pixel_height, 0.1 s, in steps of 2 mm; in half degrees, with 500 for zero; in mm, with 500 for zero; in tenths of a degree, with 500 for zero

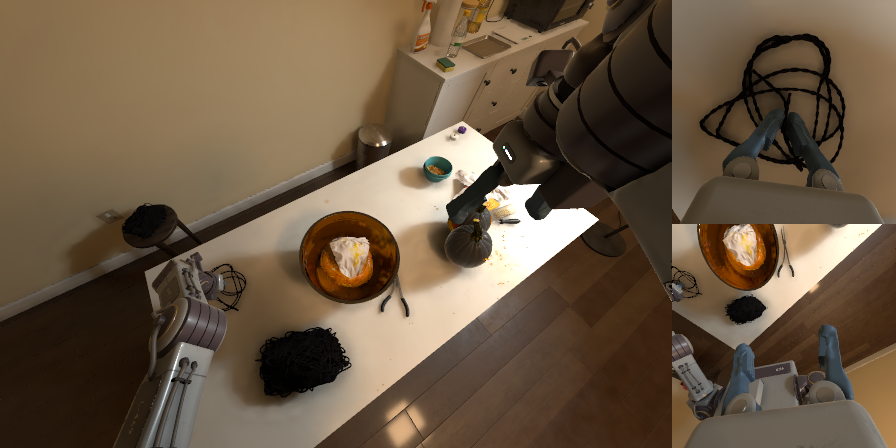R 170 211 147, 0 100 0, 100 0 6, 72. L -371 766 230, -7 97 22, 98 2 22, 1. Base. Camera 1545, 0 86 52, 100 0 0

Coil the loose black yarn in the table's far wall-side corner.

R498207667 L218282387496554512499 B500500500
